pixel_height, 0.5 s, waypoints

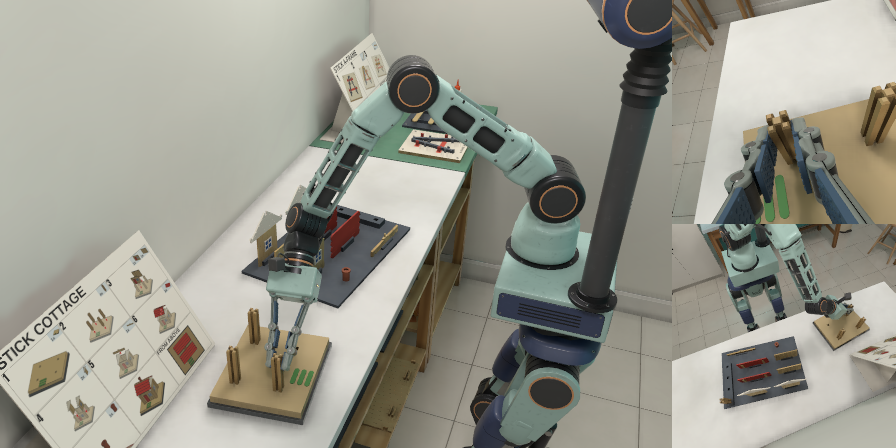R -110 925 1001, -17 65 -74, -97 0 23, 17. Base. Camera 1023, 0 53 85, 100 0 0

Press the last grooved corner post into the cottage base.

R278356101500500500512 B500500500
